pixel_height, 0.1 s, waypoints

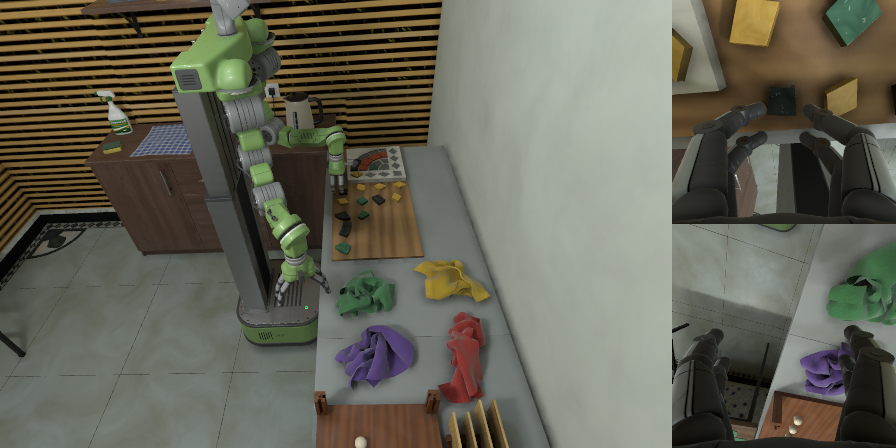R -159 950 740, 0 100 0, 96 0 28, 126, tips 18 -74 147, 18 74 147, -18 74 147, -18 -74 147. L -55 1078 1422, 0 100 0, -10 0 -99, 38, tips 18 27 147, 18 -27 147, -18 -27 146, -18 27 147. Base. Camera 1129, -4 68 74, 100 6 0

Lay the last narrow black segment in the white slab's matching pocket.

R302291179500498500500i500500500m500500500r500500500 L338189032500499501499t500500499i500500500m500500500r500500500 B500500500
